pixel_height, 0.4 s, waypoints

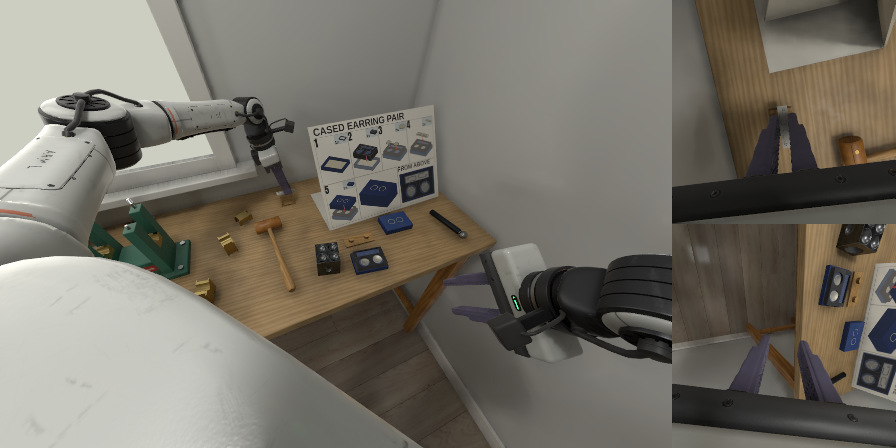R 225 397 187, -10 89 44, -20 -46 87, 40. L -164 465 594, 20 98 7, 33 0 -94, 13. Base. Head 30 47. Camera 527, 0 73 68, 100 0 0

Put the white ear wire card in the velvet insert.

R456295130500500500500 L284195131500506500497 B500500500 E499500
